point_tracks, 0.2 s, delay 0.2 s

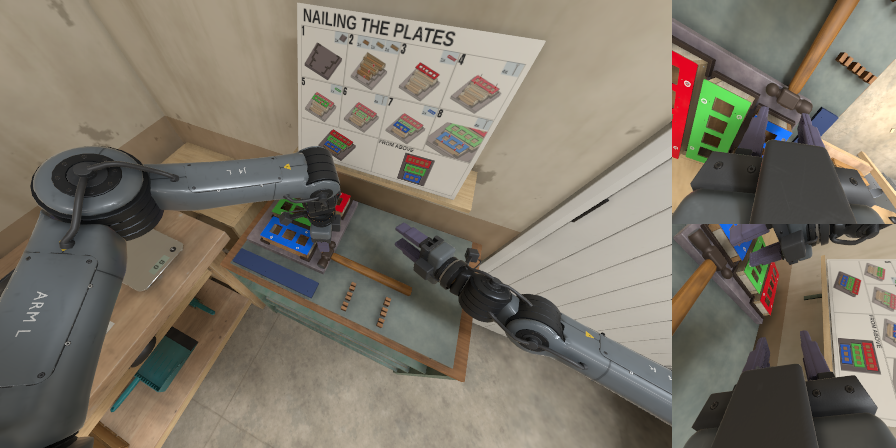R 165 31 573, -55 -52 66, -14 -72 -68, 46. L -31 46 669, 3 52 85, -7 85 -52, 44. Base. Head 8 58. Camera 730, 0 -53 -85
0: (442.8, 266.4, 0.494)
1: (400.7, 244.3, 0.595)
2: (402.2, 226.1, 0.550)
10: (320.8, 216.2, 0.566)
11: (323.1, 249.1, 0.652)
12: (325.2, 229.4, 0.685)
base: (0.000, 0.000, 0.000)
head: (0.139, 1.011)

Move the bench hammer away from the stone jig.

0: (425.5, 262.0, 0.494)
1: (388.4, 247.5, 0.605)
2: (389.4, 225.9, 0.573)
10: (299.4, 213.5, 0.552)
11: (313.5, 243.1, 0.645)
12: (310.3, 223.0, 0.674)
